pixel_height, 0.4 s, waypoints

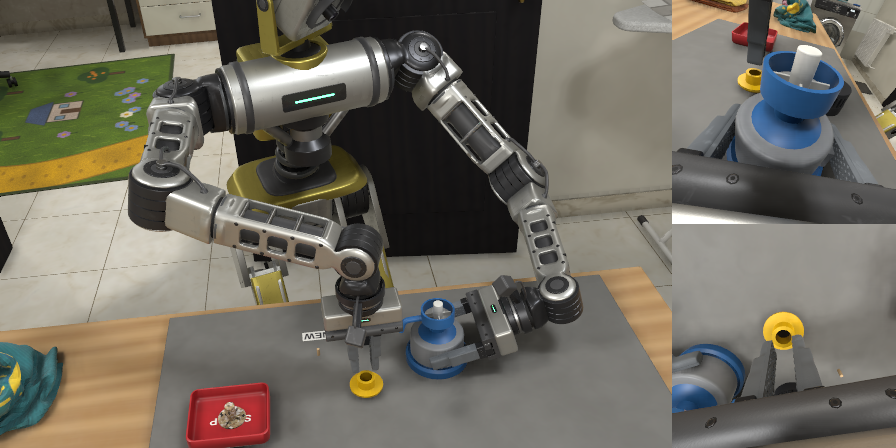R -8 797 764, 0 100 0, -99 0 -13, 19. L 102 818 825, -95 29 -8, -8 0 100, 84. Base. Camera 866, -4 58 82, 100 6 0

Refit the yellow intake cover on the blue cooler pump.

R366376037500500500531 L432340046500500500490 B500500500
